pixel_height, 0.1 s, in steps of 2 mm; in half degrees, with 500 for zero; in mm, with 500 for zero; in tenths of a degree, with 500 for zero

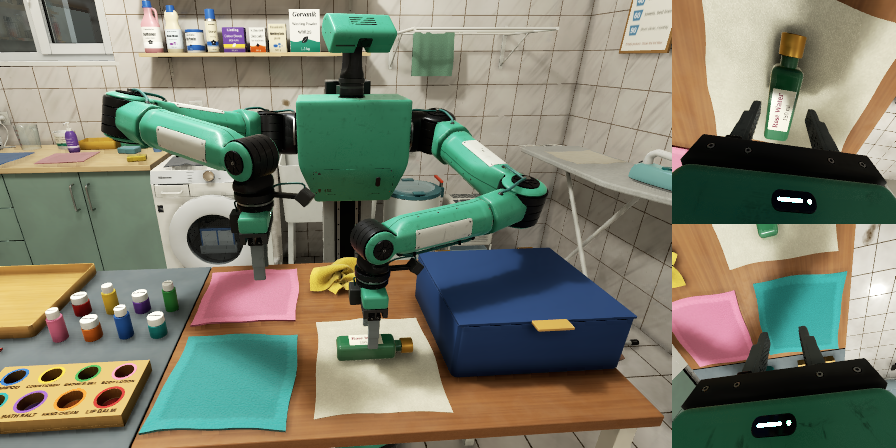R -142 363 654, 0 100 1, 6 1 -100, 41. L 69 527 672, 0 100 1, 7 1 -100, 62. Base. Camera 1391, 0 39 92, 100 0 0

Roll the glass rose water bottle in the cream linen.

R260266514500500500500 L370327438500500500500 B500500500
